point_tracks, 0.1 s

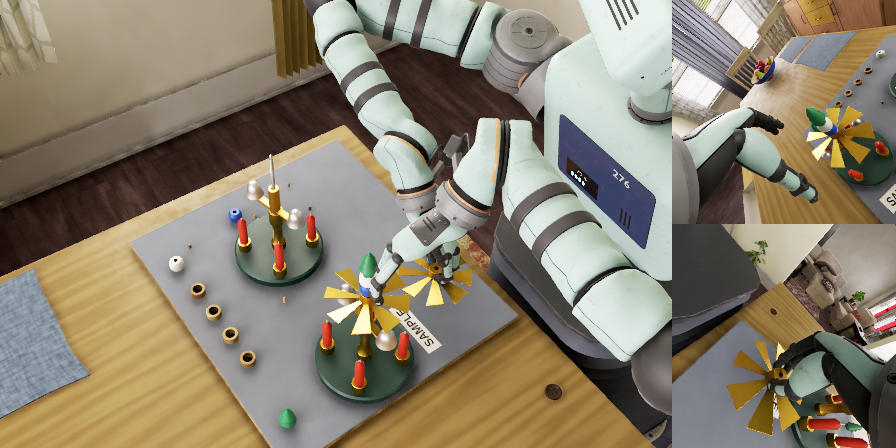R 156 67 1198, 0 64 77, 47 68 -57, 14, tips 13 26 104, 20 52 105, 4 54 105. L 92 65 961, 0 65 76, 87 -38 31, 81, tips 13 10 103, 18 -89 104, 3 -90 105. Camera 1049, 0 -65 -76
0: (444.4, 215.8, 1.106)
1: (430.1, 258.5, 1.208)
2: (442.0, 274.2, 1.188)
3: (0.013, 0.026, 0.104)
4: (0.020, 0.052, 0.105)
5: (0.004, 0.054, 0.105)
10: (416.3, 212.2, 0.870)
11: (442.6, 259.8, 0.977)
12: (374.3, 292.1, 0.946)
13: (0.013, 0.010, 0.103)
14: (0.018, -0.089, 0.104)
15: (0.003, -0.090, 0.105)

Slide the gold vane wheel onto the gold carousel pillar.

0: (425.1, 190.8, 1.085)
1: (415.0, 239.5, 1.183)
2: (421.3, 248.9, 1.171)
3: (0.014, 0.041, 0.099)
4: (0.019, 0.044, 0.102)
5: (0.005, 0.045, 0.102)
10: (416.4, 211.8, 0.870)
11: (442.5, 259.5, 0.978)
12: (374.3, 291.8, 0.946)
